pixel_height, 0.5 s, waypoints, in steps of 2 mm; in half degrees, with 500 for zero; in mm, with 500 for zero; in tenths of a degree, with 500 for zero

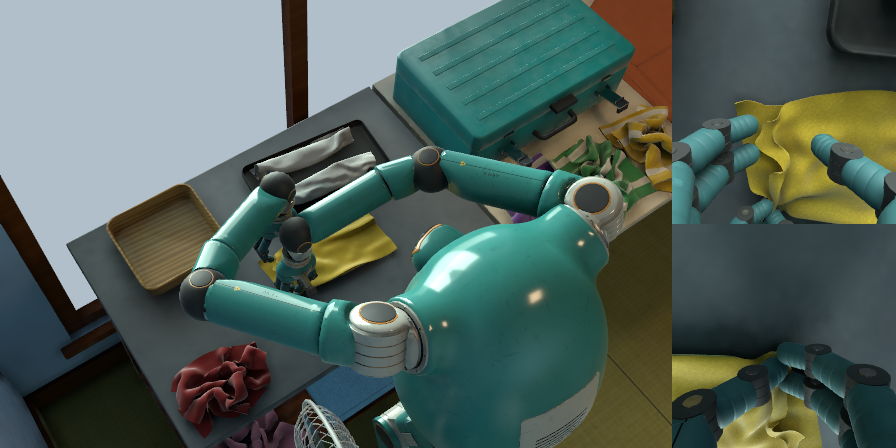R -54 1659 845, -3 100 -2, -86 -3 -51, 0, tips 0 -6 144, 12 3 145, -12 3 146. L -95 1634 937, -3 100 -2, 86 4 52, 36, tips 0 28 144, 12 -26 148, -12 -25 148. Base. Camera 2466, 2 85 52, 100 -2 0

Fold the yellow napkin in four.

R294290401500500500500t500522487i500485491m500481489 L277248415500500500496t500498500i500502499m500501499 B500500500
